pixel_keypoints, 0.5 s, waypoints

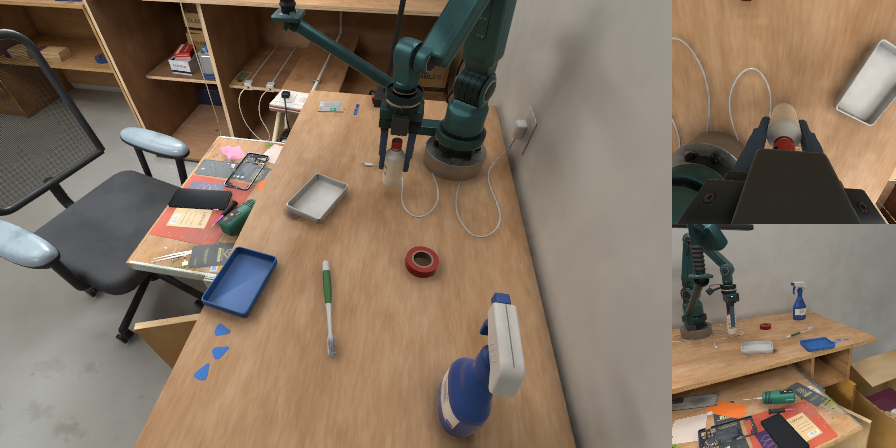R 127 -131 761, 1 67 74, -98 -13 13, 41. Camera 557, -1 -67 -74

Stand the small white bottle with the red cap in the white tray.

R565327486568404488546400486
